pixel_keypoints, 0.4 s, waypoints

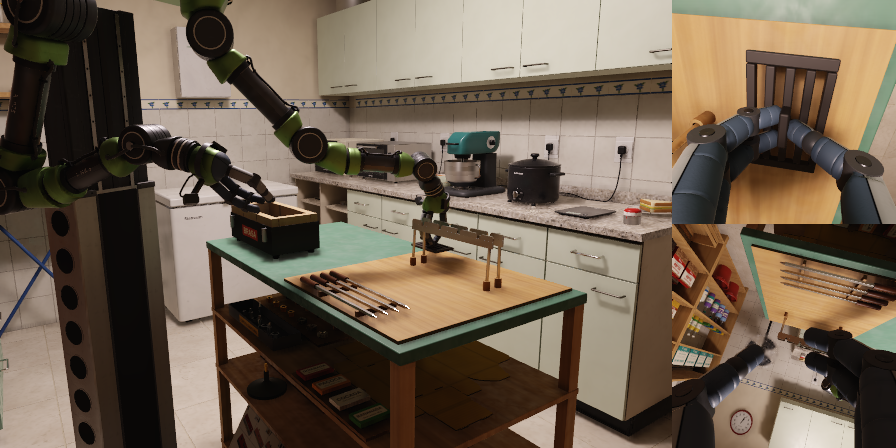R -145 -47 992, 76 52 39, -55 19 81, 34, tips 0 -26 146, 12 25 147, -12 25 147. L 297 50 1590, -7 99 14, 85 -1 53, 2, tips 0 9 144, 12 -9 146, -12 -9 146. Base. Camera 440, -2 -98 -20

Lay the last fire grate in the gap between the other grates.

R371410500430457500418467500t500500500i500500500m500500500 L596403486593463485590463488t500474485i500520490m500522489 B500500500
